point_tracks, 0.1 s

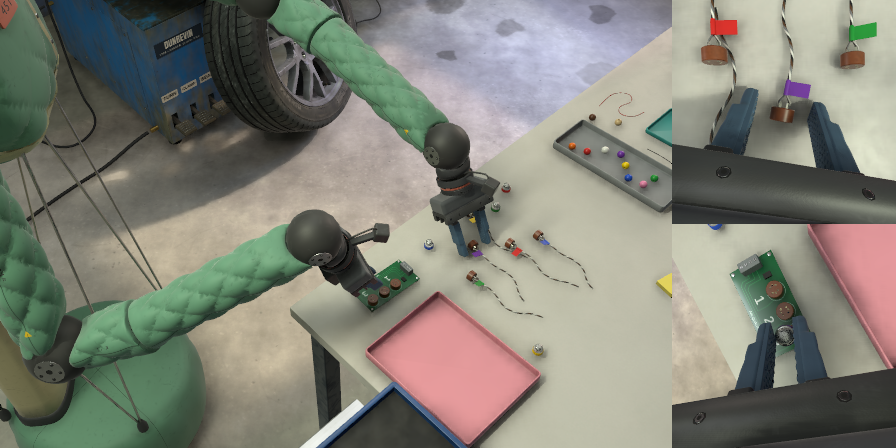R 64 96 1323, 47 36 80, 41 72 -56, 17. L 269 38 1449, 32 87 37, -84 44 -31, 45. Camera 1141, -2 -66 -75
0: (339.4, 254.8, 1.226)
1: (366.3, 268.9, 1.333)
2: (375.3, 284.6, 1.312)
10: (457.1, 187.7, 1.404)
11: (459.6, 249.8, 1.439)
12: (485.7, 234.9, 1.459)

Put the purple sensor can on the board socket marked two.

0: (339.5, 254.9, 1.226)
1: (368.4, 272.5, 1.328)
2: (373.3, 281.0, 1.317)
10: (456.4, 185.2, 1.402)
11: (458.8, 247.5, 1.437)
12: (485.2, 232.5, 1.457)
